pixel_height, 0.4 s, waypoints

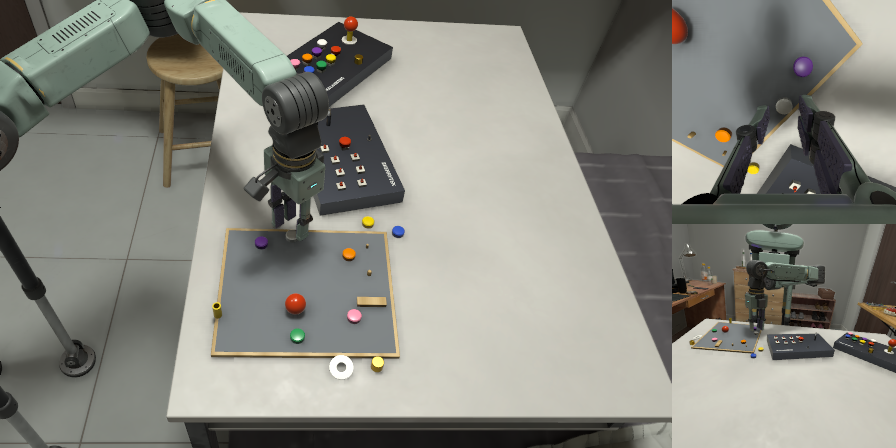R -20 740 631, 0 100 0, -68 0 74, 34. Camera 789, 5 76 65, 100 -7 0

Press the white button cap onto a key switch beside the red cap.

R292228031
